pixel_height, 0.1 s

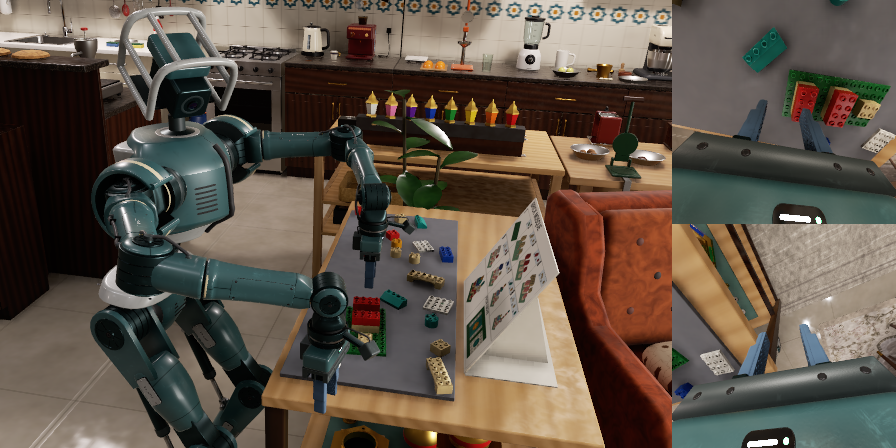R 6 726 914, 0 100 0, -35 0 -94, 43. L 106 712 1346, 0 100 0, -14 0 -99, 46. Base. Camera 811, 1 39 92, 100 -3 0

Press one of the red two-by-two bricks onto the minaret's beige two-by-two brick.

R325395085 L373265104500515500500 B500500500
